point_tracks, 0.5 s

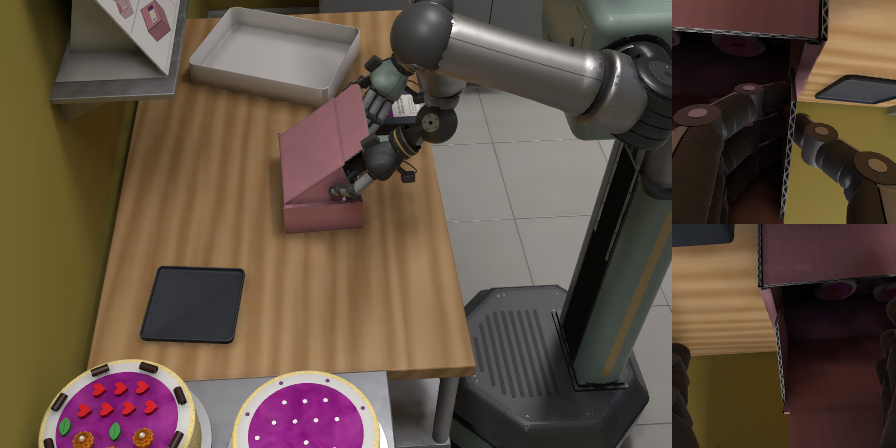R 34 -234 1656, -65 56 52, 8 73 -68, 126, tips 0 -76 145, 23 74 147, 0 74 147, -23 74 147. L -1 -74 1530, -78 47 41, 8 72 -69, 0, tips 0 11 144, 23 -4 145, 0 -5 145, -23 -6 146. Base. Camera 1992, -2 -69 -73
0: (390.8, 73.6, 1.594)
1: (348.3, 89.8, 1.706)
2: (354.6, 133.7, 1.606)
3: (0.000, -0.076, 0.145)
4: (0.023, 0.074, 0.147)
5: (0.000, 0.074, 0.147)
6: (-0.023, 0.074, 0.147)
10: (384.9, 153.1, 1.481)
11: (335.1, 188.1, 1.523)
12: (334.3, 181.0, 1.537)
13: (0.000, 0.011, 0.144)
14: (0.023, -0.004, 0.145)
15: (0.000, -0.005, 0.145)
16: (-0.023, -0.006, 0.146)
base: (0.000, 0.000, 0.000)

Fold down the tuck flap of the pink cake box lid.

0: (386.8, 49.4, 1.613)
1: (355.3, 71.9, 1.737)
2: (361.4, 114.2, 1.638)
5: (0.000, 0.073, 0.147)
10: (384.5, 153.0, 1.482)
11: (335.1, 188.5, 1.524)
12: (334.3, 181.4, 1.538)
13: (0.000, -0.005, 0.136)
14: (0.023, 0.015, 0.134)
15: (0.000, 0.004, 0.141)
16: (-0.023, -0.004, 0.146)
